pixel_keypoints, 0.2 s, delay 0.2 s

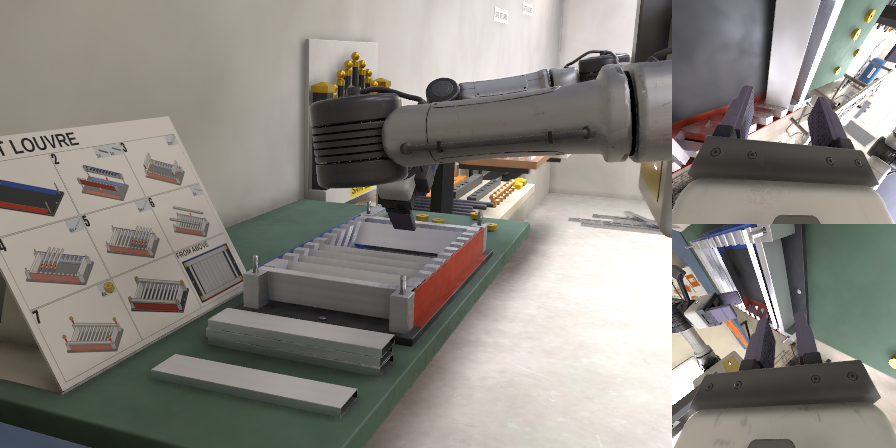R 179 -119 1490, -29 83 -47, 27 55 79, 27. L 125 -31 1253, 24 61 75, 31 -78 54, 66. Base. Camera 365, 2 -97 -23

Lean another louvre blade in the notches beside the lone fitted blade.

R600343500585400500589421500 L541405428560467430545521419
